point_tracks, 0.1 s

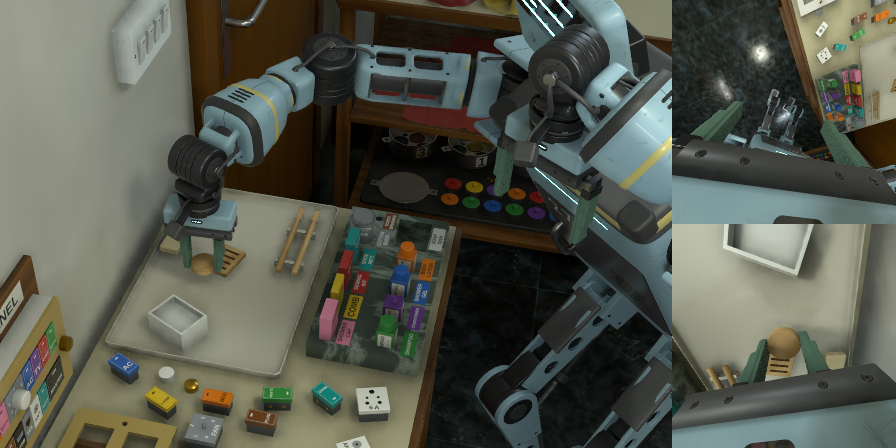R -223 63 1777, -4 77 64, -99 -12 9, 42. L 252 -20 1309, -3 76 65, -68 -49 54, 110. Base. Camera 1255, 3 -76 -64
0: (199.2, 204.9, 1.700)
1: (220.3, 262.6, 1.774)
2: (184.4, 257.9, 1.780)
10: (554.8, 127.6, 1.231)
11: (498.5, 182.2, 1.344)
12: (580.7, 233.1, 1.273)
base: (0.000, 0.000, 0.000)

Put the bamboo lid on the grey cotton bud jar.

0: (226.6, 190.8, 1.702)
1: (244.3, 245.0, 1.784)
2: (213.6, 248.7, 1.774)
10: (554.9, 127.4, 1.231)
11: (498.6, 182.2, 1.344)
12: (580.8, 233.0, 1.273)
